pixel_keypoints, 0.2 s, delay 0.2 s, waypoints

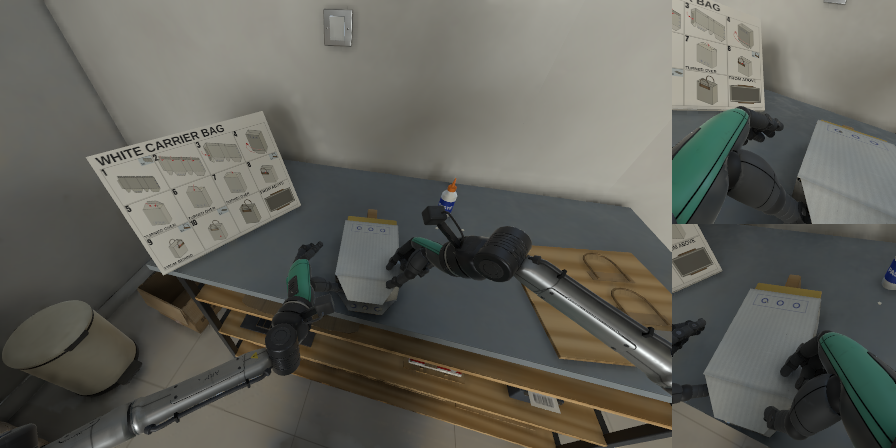R 115 104 530, -61 63 47, 16 -49 86, 24, tips 15 19 124, 15 74 125, 6 43 74, -10 40 66, -21 39 59. L -13 99 591, 59 -5 80, 52 78 -33, 96, tips 15 12 123, 21 -106 124, 4 -106 125, -12 -107 121, -28 -104 102. Base. Head 0 34. Camera 526, 0 -74 -68

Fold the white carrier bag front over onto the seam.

R600524506554587501554564510t500500500i499506501m500500500r500500500l499500500 L458574511507590510482529509t500500500i500500500r499500500l500500500 B500501500
